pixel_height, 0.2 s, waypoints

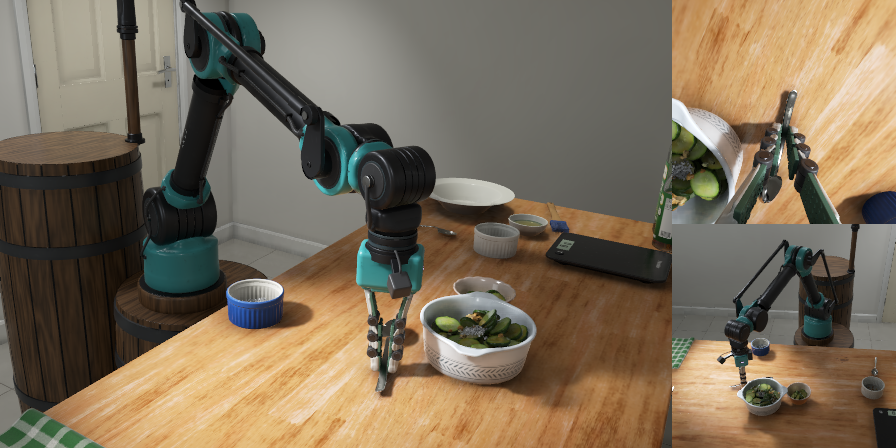R 84 474 786, 0 100 -1, -99 1 17, 9. Camera 499, 1 34 94, 100 -4 0

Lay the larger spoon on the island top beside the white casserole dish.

R384357022500500500491
